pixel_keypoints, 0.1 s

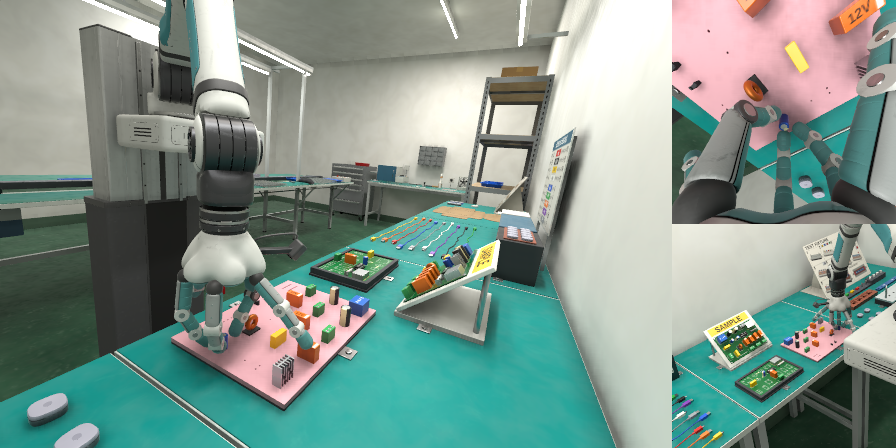R -156 152 418, -9 97 21, -49 14 -86, 22, tips 0 -19 147, 112 -37 129, 11 16 147, -12 15 147, -113 -37 129. Base. Camera 275, 9 -97 -22

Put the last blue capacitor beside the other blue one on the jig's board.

R389542502400653506373676497t500500500i500501500m500500500r500500500l500500500 B500500500
